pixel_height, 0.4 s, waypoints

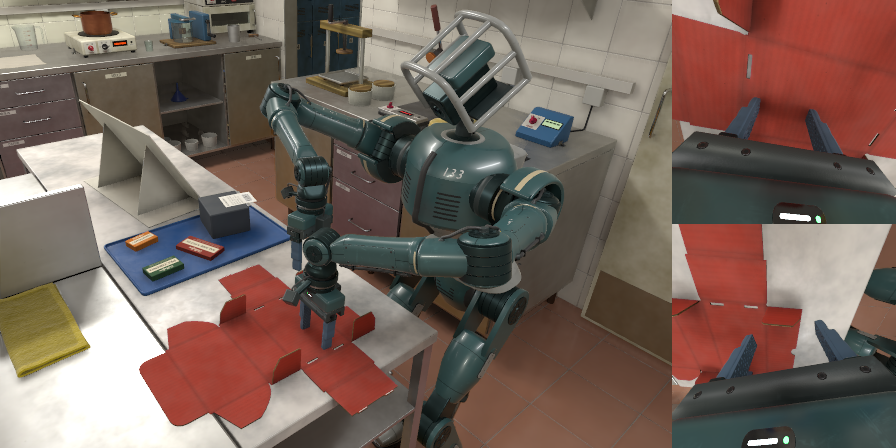R -40 660 995, -2 100 -7, 56 7 82, 82. L -18 736 824, -5 100 -4, -62 0 78, 65. Base. Camera 751, 2 50 87, 100 -3 0

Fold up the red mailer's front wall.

R307255091505533495500 L315339000501500500499 B500500500
